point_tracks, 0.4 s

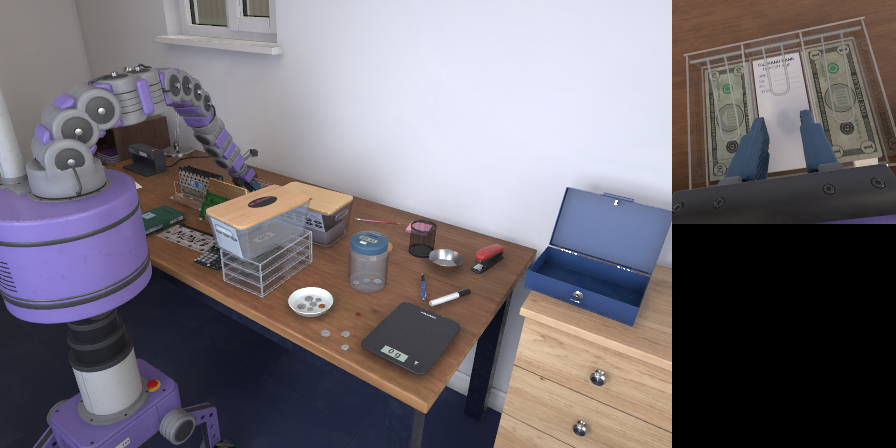R -321 -137 1819, 34 52 79, 81 26 -52, 35. Base. Camera 746, 1 -90 -45
0: (239.1, 170.1, 1.724)
1: (249.3, 186.9, 1.833)
2: (259.3, 190.0, 1.804)
base: (0.000, 0.000, 0.000)

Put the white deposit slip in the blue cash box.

0: (239.8, 177.7, 1.736)
1: (249.9, 193.7, 1.845)
2: (259.8, 196.9, 1.817)
